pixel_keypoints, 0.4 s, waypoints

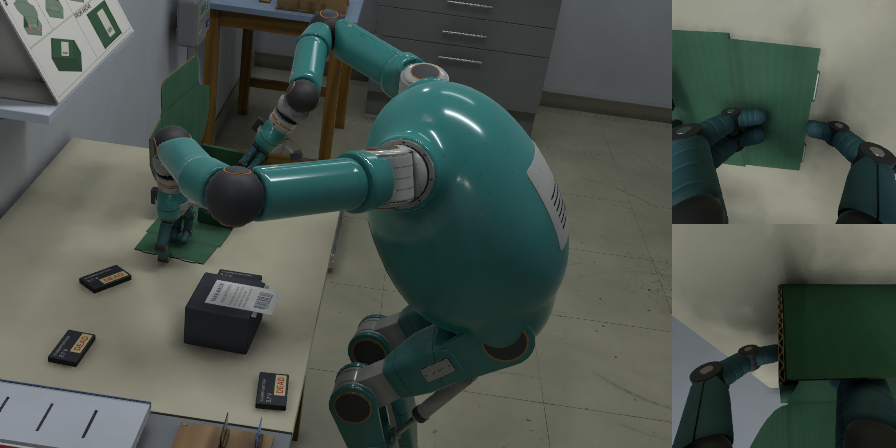R -212 -119 2213, -60 66 45, -17 44 -88, 5, tips 0 -11 128, 12 11 129, -12 10 130. L -317 50 1917, -9 83 56, -23 53 -82, 39, tips 0 30 131, 12 -25 131, -12 -26 131. Base. Camera 972, 11 -88 -46

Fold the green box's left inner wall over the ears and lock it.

R435367501406422499404426502t500512492i500490495m500490494 L339451501336536506344518499t500485496i500500500m500499500 B500500500
